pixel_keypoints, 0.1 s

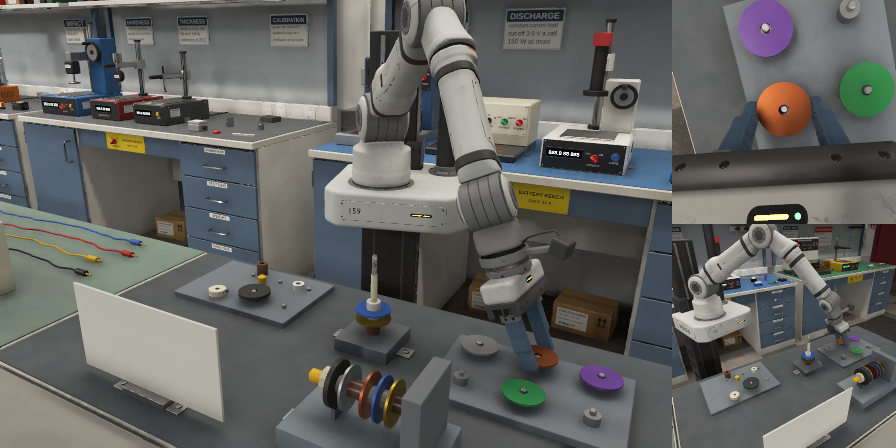R 284 181 790, 33 94 5, -63 25 -74, 54. Base. Camera 466, 0 -95 -32

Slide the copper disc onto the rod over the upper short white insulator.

R665533491700640488681668493 B500500500
